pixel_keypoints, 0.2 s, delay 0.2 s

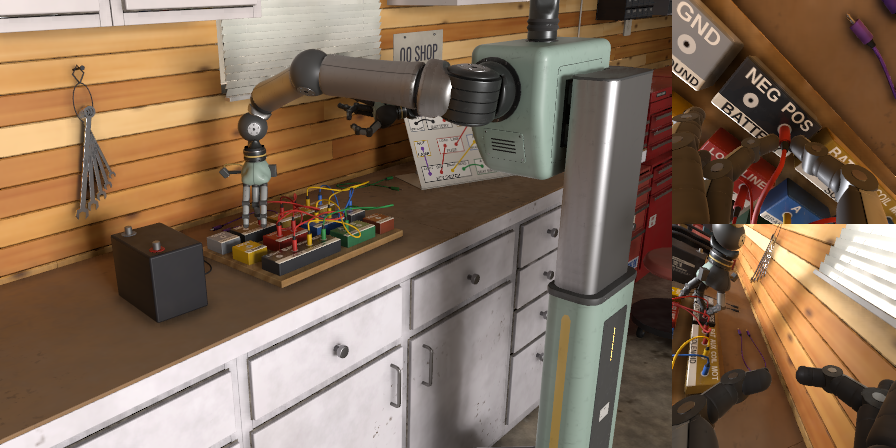R 39 -305 2020, -95 27 -17, -31 -78 54, 20, tips 0 -20 129, 23 102 129, 0 18 131, -23 96 134. L -205 -30 1805, 4 94 33, 5 -33 94, 9, tips 0 15 144, 23 -81 144, 0 -12 146, -23 -81 144. Base. Camera 658, -2 -94 -33

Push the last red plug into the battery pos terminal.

R549333500514352501511341499t500500500i500500500m500500500r500504496 L416410497419471500417478496t500504500m500497499r500500500 B500500500
